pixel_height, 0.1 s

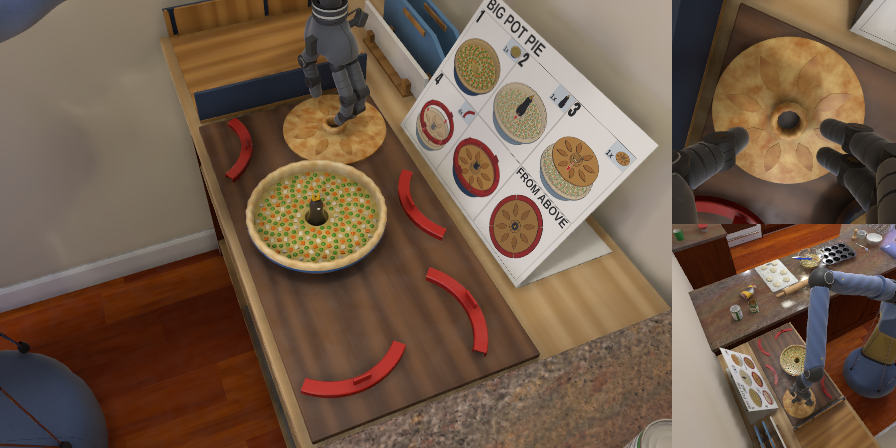R -7 734 892, 0 100 0, 64 0 -77, 68, tips 0 -46 177, 15 44 178, -15 44 178. Base. Camera 819, 0 78 63, 100 0 0

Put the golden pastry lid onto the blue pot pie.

R330100080500500500493t500505500i500495500m500495500 B500500500
